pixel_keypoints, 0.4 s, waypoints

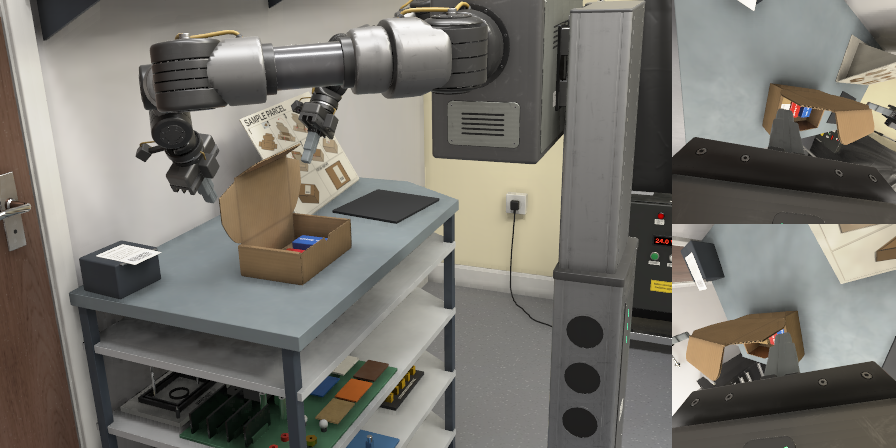R -70 -159 1874, -29 94 -18, 38 29 88, 0. L -246 -55 1520, 20 60 78, 34 -79 52, 0. Base. Camera 628, -5 -95 -32

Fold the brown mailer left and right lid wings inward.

R484332500468398500472402500 L354413509377466509373478509
